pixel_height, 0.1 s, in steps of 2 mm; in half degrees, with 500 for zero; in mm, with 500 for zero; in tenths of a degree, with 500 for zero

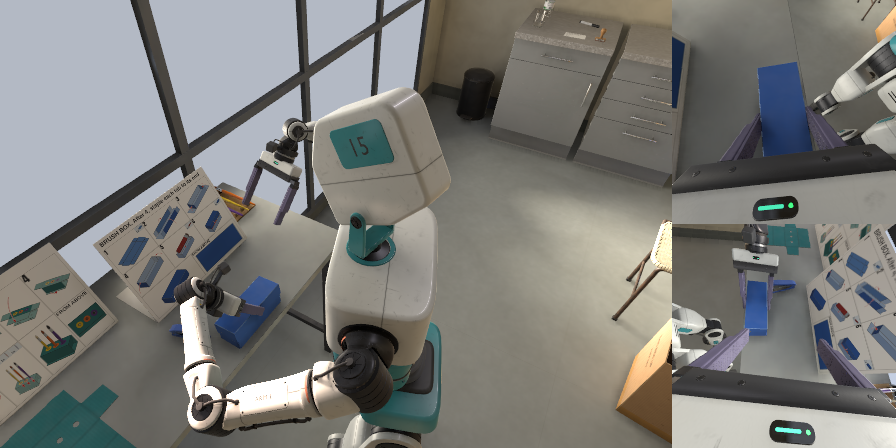R -220 862 967, -40 79 -47, -76 -1 65, 128. L -255 1051 758, 36 82 44, 85 -10 -51, 76. Base. Camera 1919, 0 69 73, 100 0 0

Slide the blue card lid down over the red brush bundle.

R261210529500500500500 L248305433503500504495 B500500500
